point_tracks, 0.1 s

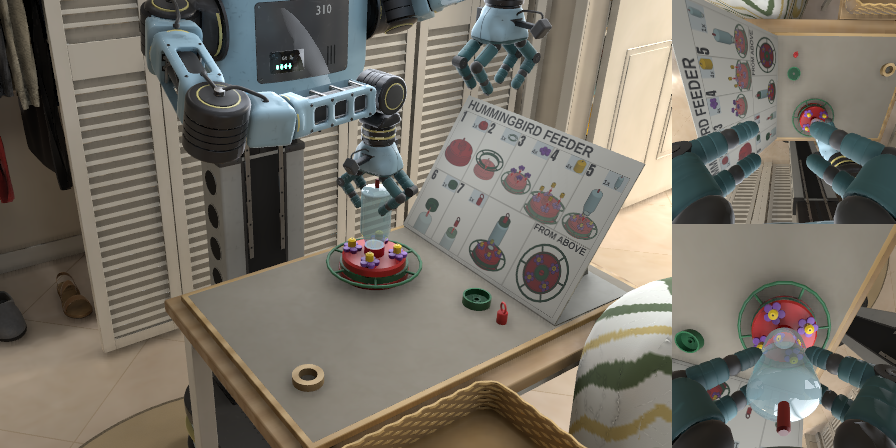R 72 -25 1277, 0 88 47, -80 -29 53, 36, tips 19 -26 111, 19 26 112, -19 27 112, -19 -27 112. L 253 -216 1137, -2 88 47, -83 25 -50, 45, tips 19 31 115, 19 -31 115, -19 -31 115, -19 31 115. Base. Camera 711, 1 -89 -46
0: (377.1, 147.3, 1.220)
1: (387.9, 213.5, 1.262)
2: (362.3, 204.9, 1.291)
3: (0.019, -0.026, 0.111)
4: (0.019, 0.026, 0.112)
5: (-0.019, 0.027, 0.112)
6: (-0.019, -0.027, 0.112)
10: (501.4, 13.0, 1.081)
11: (477.2, 92.3, 1.121)
12: (506.5, 86.1, 1.153)
13: (0.019, 0.031, 0.115)
14: (0.019, -0.031, 0.115)
15: (-0.019, -0.031, 0.115)
16: (-0.019, 0.031, 0.115)
base: (0.000, 0.000, 0.000)

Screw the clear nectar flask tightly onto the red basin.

0: (377.3, 149.5, 1.222)
1: (379.3, 216.2, 1.261)
2: (370.3, 206.5, 1.295)
3: (0.019, -0.012, 0.105)
4: (0.019, 0.004, 0.100)
5: (-0.019, 0.004, 0.100)
6: (-0.019, -0.004, 0.100)
10: (501.5, 12.9, 1.081)
11: (477.3, 92.3, 1.121)
12: (506.7, 86.0, 1.153)
13: (0.018, 0.031, 0.115)
